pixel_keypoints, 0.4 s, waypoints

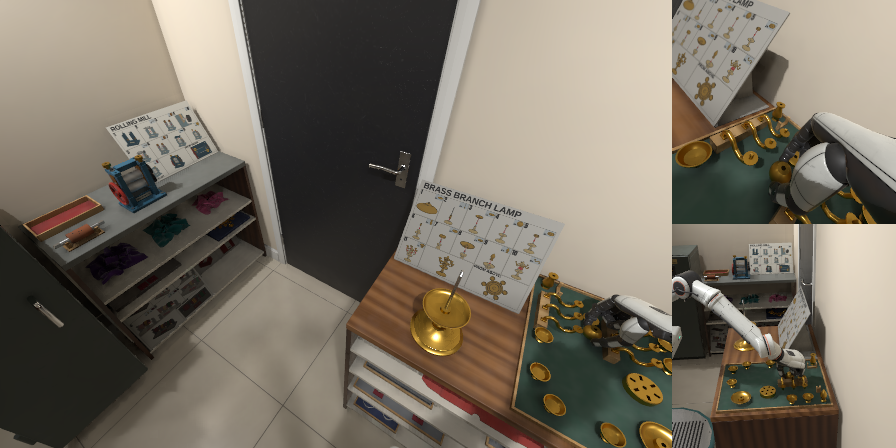R 734 304 828, -23 65 72, 19 -70 69, 19, tips 22 37 176, 22 93 178, 9 61 98, -14 57 88, -30 56 79. Base. Camera 1591, 0 -75 -67

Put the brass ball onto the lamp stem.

R797628494758662501754650489t501515496i502486496m500500495r500501495l500501496 B500500500
